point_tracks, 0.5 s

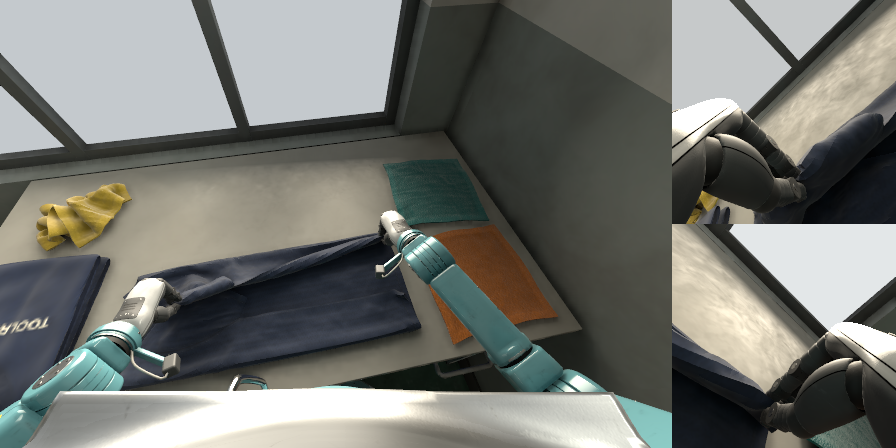R 128 29 693, -6 30 95, -18 -94 28, 1, tips 14 35 125, 21 49 125, 4 52 126. L -332 158 533, -6 30 95, 17 94 -28, 0, tips 14 -36 125, 19 -50 126, 4 -48 125. Base. Head 0 55. Camera 1383, 0 -57 -82
0: (395.2, 220.2, 0.579)
1: (383.6, 237.7, 0.690)
2: (381.8, 230.3, 0.696)
3: (0.014, 0.035, 0.125)
4: (0.021, 0.049, 0.125)
5: (0.004, 0.052, 0.126)
10: (134.6, 298.7, 0.418)
11: (174.1, 304.8, 0.530)
12: (174.1, 294.8, 0.535)
13: (0.014, -0.036, 0.125)
14: (0.019, -0.050, 0.126)
15: (0.004, -0.048, 0.125)
base: (0.000, 0.000, 0.000)
head: (0.001, 0.959)

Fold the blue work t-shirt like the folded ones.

0: (395.3, 227.9, 0.584)
1: (383.3, 242.1, 0.697)
2: (381.6, 235.0, 0.702)
3: (0.017, 0.056, 0.118)
4: (0.020, 0.037, 0.120)
5: (0.005, 0.044, 0.123)
10: (148.9, 323.3, 0.444)
11: (183.7, 321.5, 0.557)
12: (183.4, 311.9, 0.562)
13: (0.017, -0.056, 0.118)
14: (0.019, -0.036, 0.120)
15: (0.004, -0.043, 0.122)
head: (0.003, 0.957)
